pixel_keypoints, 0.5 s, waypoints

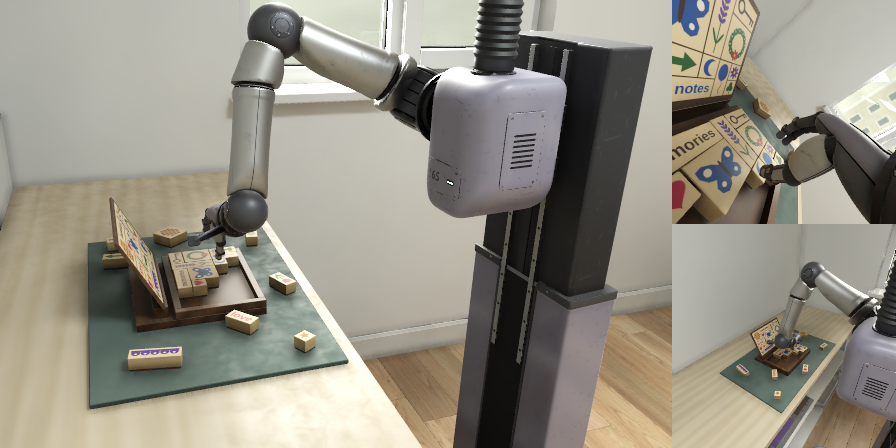R -227 38 1231, -19 71 68, -38 -69 61, 40, tips 13 13 105, 20 66 106, 6 66 106, -8 34 55. Base. Camera 580, 3 -93 -37

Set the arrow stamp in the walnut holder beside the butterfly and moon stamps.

R342429556352524536322497531t500489500i500512500m500511500r500500499 B500500500
